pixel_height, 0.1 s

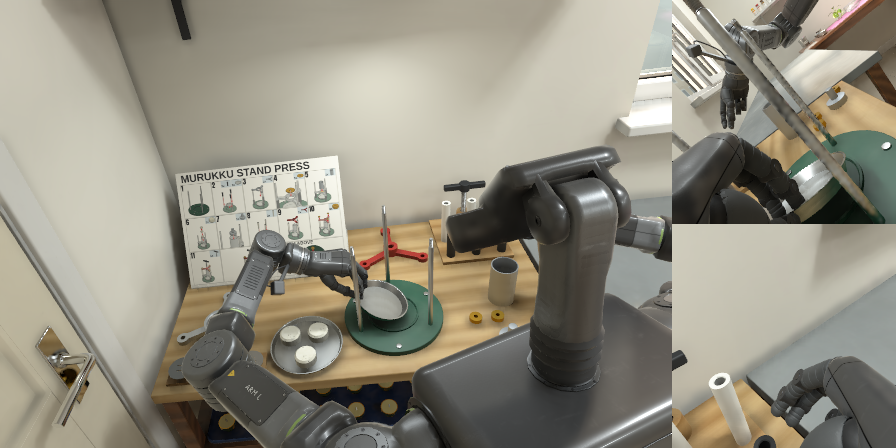R 350 679 910, -35 75 56, 85 1 52, 36, tips 15 22 124, 24 72 125, 6 72 125, -10 40 66, -21 39 60. L -35 721 749, 43 90 1, -90 43 -2, 0, tips 15 -41 123, 25 -53 125, 4 -55 125, -10 -43 56, -22 -42 51. Base. Camera 794, -6 58 82, 99 11 0

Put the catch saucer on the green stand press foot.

R511219115500500500501t500500500i500500500m500500500r500500501l500500501 L364294072500507499500t501475488i496512495m501516491r500500500l501501500 B500500500
